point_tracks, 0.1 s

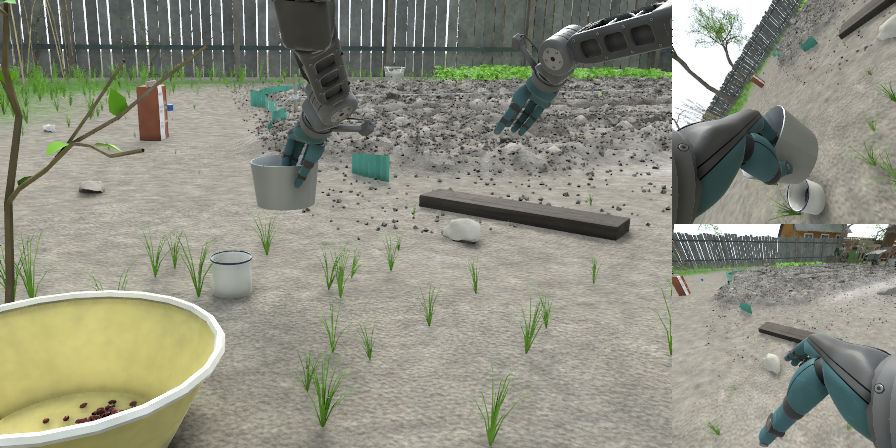R 355 -204 1377, -50 74 45, 45 -22 86, 96, tips 15 -12 123, 21 106 124, 4 106 125, -13 107 122. L -74 -87 1303, -31 88 35, 18 42 -89, 0, tips 14 -39 123, 20 -51 125, 3 -50 123, -12 -51 120. Base. Camera 509, 1 -96 -26
0: (541.7, 77.3, 1.323)
1: (498.0, 128.0, 1.327)
2: (510.8, 123.0, 1.427)
3: (0.015, -0.012, 0.123)
4: (0.021, 0.106, 0.124)
5: (0.004, 0.106, 0.125)
6: (-0.013, 0.107, 0.122)
10: (315.9, 122.0, 1.261)
11: (298.1, 180.6, 1.294)
12: (296.8, 177.0, 1.312)
13: (0.014, -0.039, 0.123)
14: (0.020, -0.051, 0.125)
15: (0.003, -0.050, 0.123)
16: (-0.012, -0.051, 0.120)
base: (0.000, 0.000, 0.000)

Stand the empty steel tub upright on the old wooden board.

0: (541.9, 77.1, 1.325)
1: (498.3, 127.8, 1.329)
2: (511.1, 122.7, 1.429)
10: (316.6, 121.6, 1.262)
11: (298.9, 180.1, 1.296)
12: (297.5, 176.5, 1.314)
13: (0.016, -0.070, 0.107)
14: (0.019, -0.034, 0.117)
15: (0.005, -0.041, 0.117)
16: (-0.012, -0.049, 0.120)
base: (0.038, 0.004, -0.115)
